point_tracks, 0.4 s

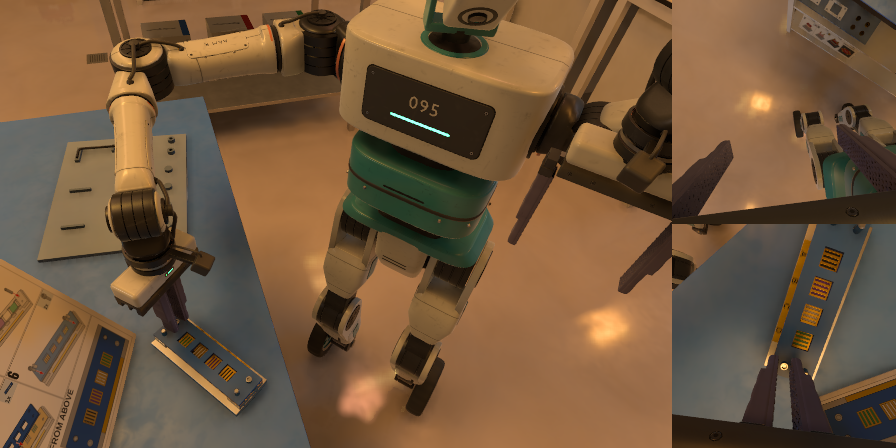R -275 162 778, -7 67 74, -44 64 -63, 15. L 297 40 576, -7 67 74, -86 -42 30, 128. Base. Camera 745, 7 -67 -74
0: (159.7, 276.7, 0.690)
1: (181.4, 310.1, 0.789)
2: (167.9, 325.8, 0.767)
10: (620.1, 185.7, 0.487)
11: (512.4, 230.2, 0.597)
12: (630.7, 281.6, 0.554)
base: (0.000, 0.000, 0.000)

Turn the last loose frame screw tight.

0: (158.7, 274.9, 0.686)
1: (172.2, 307.9, 0.785)
2: (176.1, 324.7, 0.764)
10: (620.2, 185.4, 0.486)
11: (512.4, 230.1, 0.597)
12: (630.7, 281.4, 0.553)
